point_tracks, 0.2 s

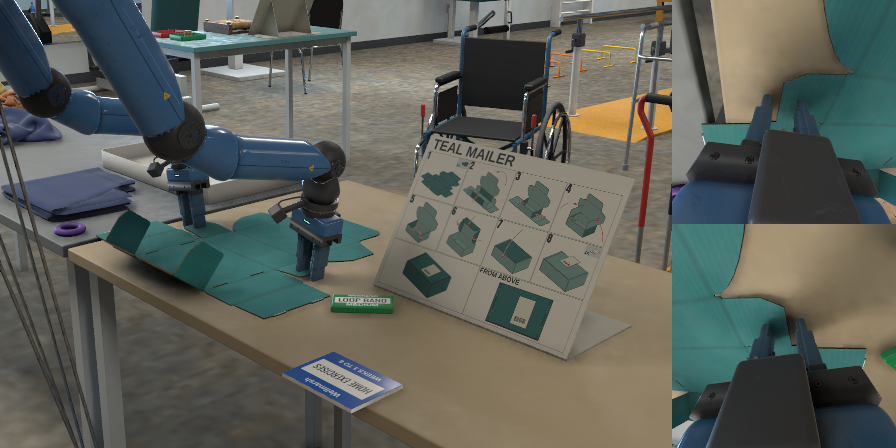R -49 86 1731, -13 89 44, 66 41 -63, 30. L -312 -5 2005, 12 98 18, 66 5 -75, 31. Base. Camera 639, 0 -95 -31
0: (317.0, 211.7, 1.678)
1: (300.7, 262.4, 1.746)
2: (317.9, 274.0, 1.715)
10: (185.0, 166.9, 1.983)
11: (199.6, 221.3, 1.986)
12: (187.1, 220.1, 2.023)
base: (0.000, 0.000, 0.000)

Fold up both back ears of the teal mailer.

0: (314.6, 211.3, 1.685)
1: (298.4, 261.8, 1.753)
2: (315.4, 273.4, 1.722)
10: (187.4, 168.5, 1.978)
11: (202.0, 223.0, 1.980)
12: (189.4, 221.9, 2.018)
